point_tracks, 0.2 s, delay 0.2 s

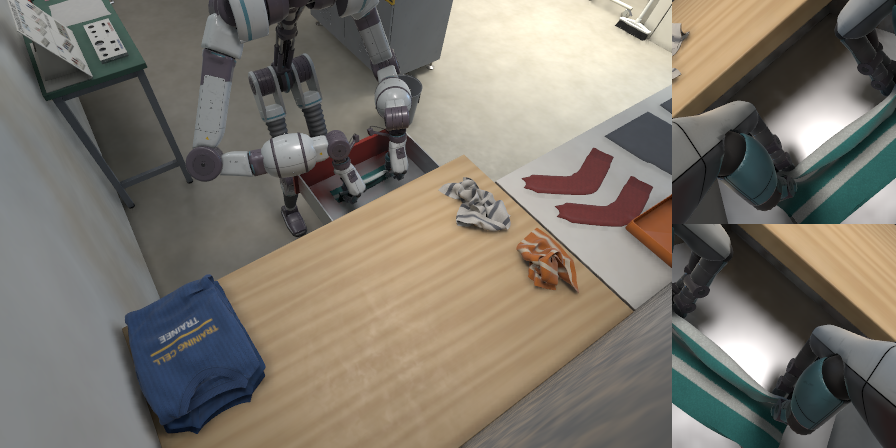R 50 -115 1608, -18 35 92, 61 77 -17, 0, tips 22 38 153, 30 58 153, 6 58 153. L 219 -202 1665, -11 32 94, -38 -89 25, 0, tips 22 -38 153, 30 -58 153, 6 -58 153. Base. Camera 1971, 0 -56 -83
0: (354.9, 179.7, 1.498)
1: (346.2, 191.6, 1.610)
2: (349.4, 195.5, 1.606)
3: (0.022, 0.038, 0.153)
4: (0.030, 0.058, 0.153)
5: (0.006, 0.058, 0.153)
10: (396.8, 159.2, 1.552)
11: (388.2, 170.8, 1.668)
12: (390.3, 175.0, 1.663)
13: (0.022, -0.038, 0.153)
14: (0.030, -0.058, 0.153)
15: (0.006, -0.058, 0.153)
base: (0.000, 0.000, 0.000)

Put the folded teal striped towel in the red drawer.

0: (357.7, 186.9, 1.506)
1: (348.3, 197.4, 1.619)
2: (351.4, 201.3, 1.616)
3: (0.024, 0.064, 0.144)
4: (0.028, 0.042, 0.145)
5: (0.007, 0.052, 0.150)
10: (399.4, 166.5, 1.559)
11: (390.3, 176.7, 1.676)
12: (392.3, 181.0, 1.671)
13: (0.022, -0.048, 0.150)
14: (0.029, -0.052, 0.151)
15: (0.006, -0.056, 0.152)
